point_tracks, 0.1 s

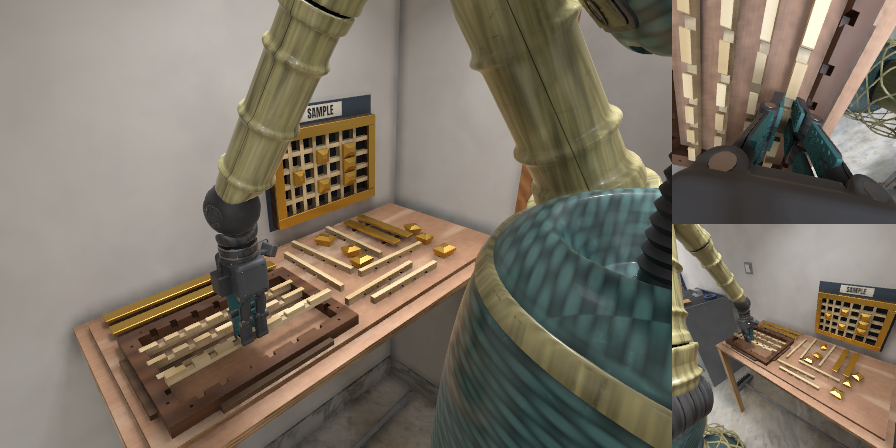R -152 186 716, 4 91 40, 67 28 -69, 12. Camera 533, -3 -91 -41
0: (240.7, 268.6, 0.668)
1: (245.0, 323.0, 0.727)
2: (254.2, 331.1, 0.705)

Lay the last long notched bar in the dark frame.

0: (240.0, 272.6, 0.670)
1: (245.5, 328.3, 0.725)
2: (251.2, 333.5, 0.711)
